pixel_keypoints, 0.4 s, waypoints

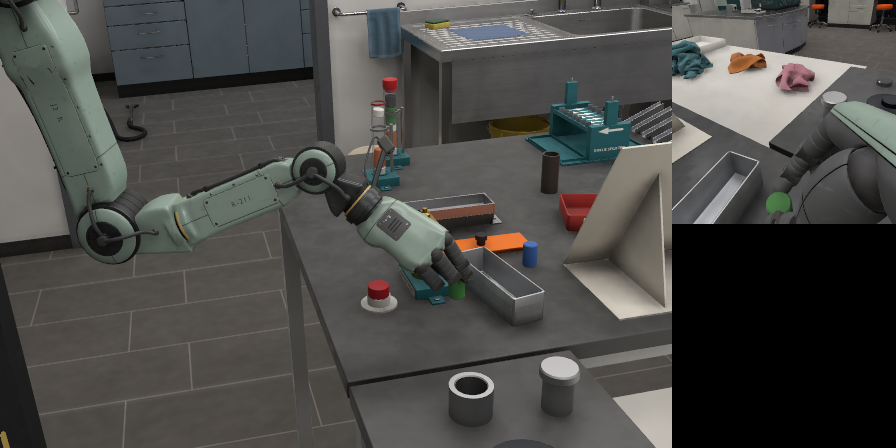R 181 73 1195, 57 57 59, 50 33 -80, 7, tips 16 36 148, 22 72 150, 8 53 83, -14 49 74. Base. Camera 647, -5 -91 -41

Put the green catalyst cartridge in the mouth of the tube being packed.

R572405485608474485616480490t510542481i508459478m500500495r500501496
